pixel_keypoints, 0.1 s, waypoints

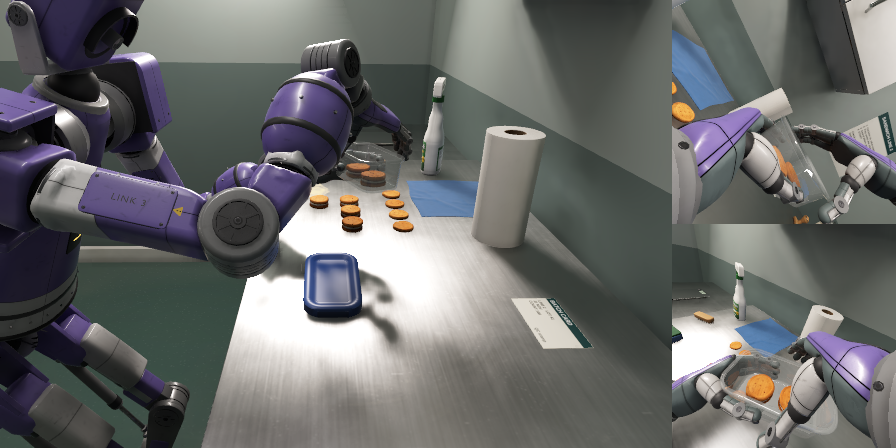R 59 -128 852, -11 71 70, 90 -22 37, 96, tips 16 -20 118, 21 116 118, 4 114 121, -12 114 117. L 48 -116 886, 44 20 -88, -90 16 -41, 71, tips 14 -2 125, 20 -89 125, 3 -88 125, -13 -86 122. Camera 450, 1 -90 -43

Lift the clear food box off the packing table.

R541311498504405500555390498t500500500i500498502m500501500r500500500 L497402500506412503540407496t500457495i501532496m501516497r501510499
